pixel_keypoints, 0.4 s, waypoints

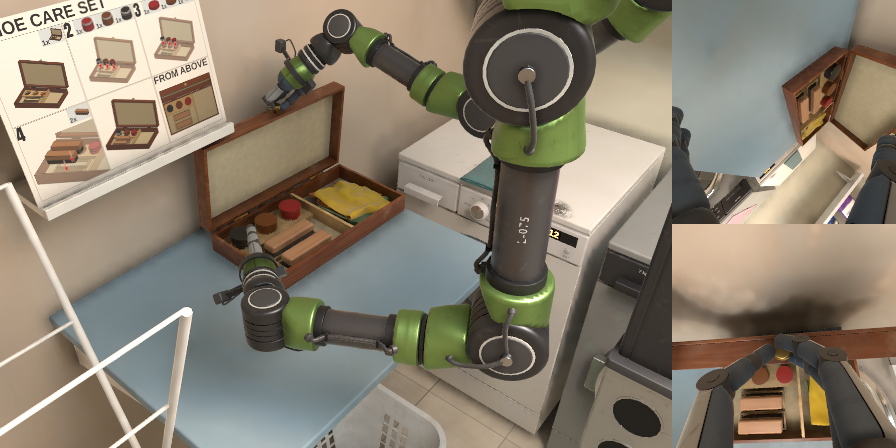R -132 -272 1455, -45 39 80, 67 -44 60, 6, tips 0 -18 144, 12 -1 144, -12 11 148. L -121 109 1187, 2 16 99, -33 -93 16, 126, tips 0 103 127, 12 -101 129, -12 -100 130. Base. Camera 1815, -1 -81 -59

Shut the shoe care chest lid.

R467276497442325498448321495t500509497i500503502m500485493 L425580500t500500499i500500500m500498498 B500500500
